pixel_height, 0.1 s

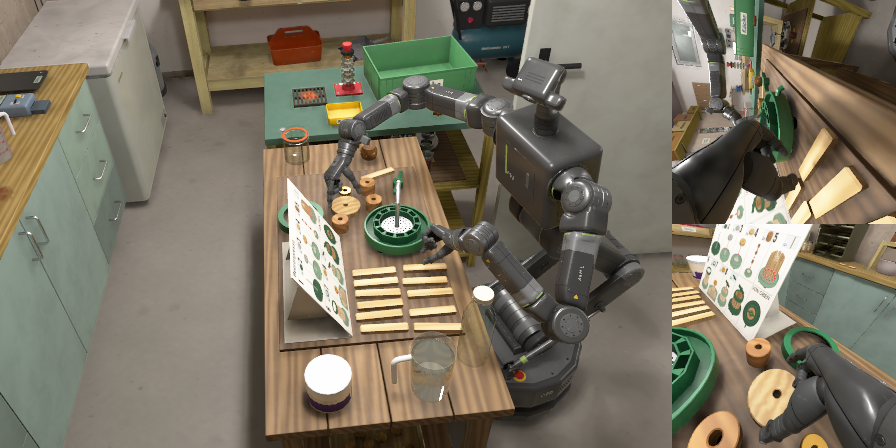R -18 1225 1536, 24 90 -37, -83 0 -55, 70, tips 15 -11 123, 15 104 124, 6 43 74, -10 40 66, -22 39 59. L 214 1216 1246, -67 74 -1, 2 0 -100, 16, tips 15 -25 125, 15 -69 125, 6 -44 74, -10 -41 66, -22 -39 60. Base. Camera 1286, -2 66 75, 100 4 0

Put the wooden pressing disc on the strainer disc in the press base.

R344201044500500500501t500500500m500500499r500500500l500500499 L424254070500500500499t500500500i499500501m500500500r500500500l500500500 B500500500
